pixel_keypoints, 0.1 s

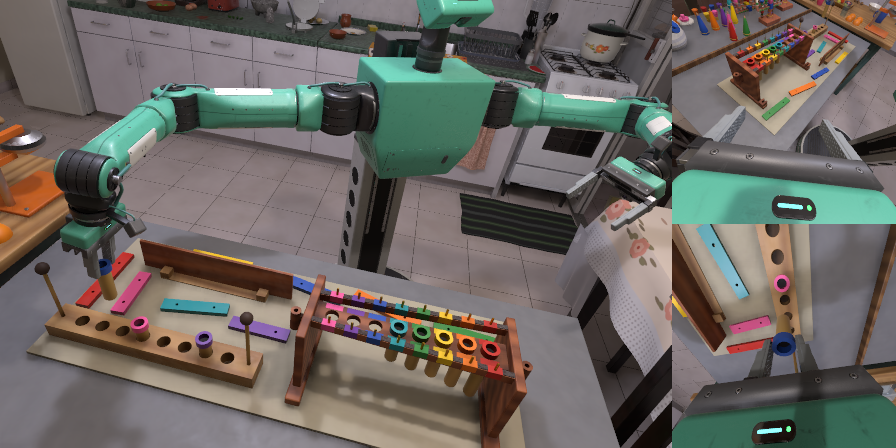R -449 78 797, -23 76 61, -21 57 -80, 33. L 553 -35 892, -81 58 8, -36 -59 72, 110. Base. Camera 811, 10 -79 -60

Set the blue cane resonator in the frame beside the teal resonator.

R285481482297543482282566487 L803425500 B500500500
